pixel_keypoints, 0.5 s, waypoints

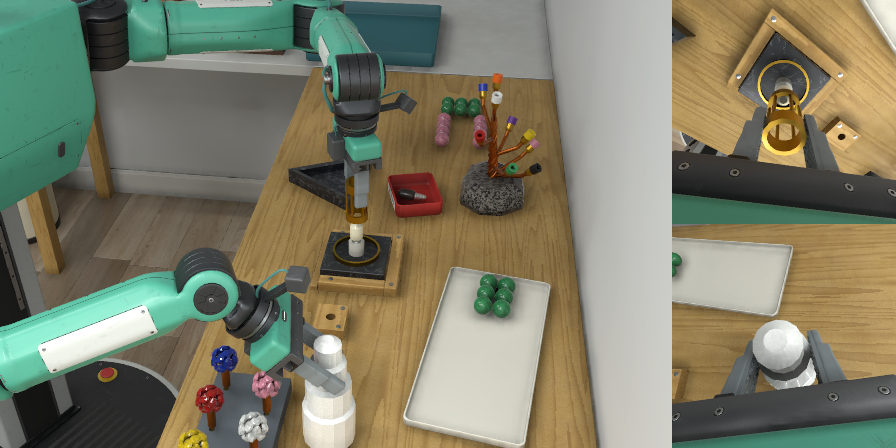R -4 187 1092, 72 55 42, 4 58 -82, 48. L 34 -52 1394, 1 82 58, 30 55 -78, 36. Camera 924, -1 -81 -58

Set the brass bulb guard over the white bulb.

R425642499494688495496735503 L520360501533459512506450491
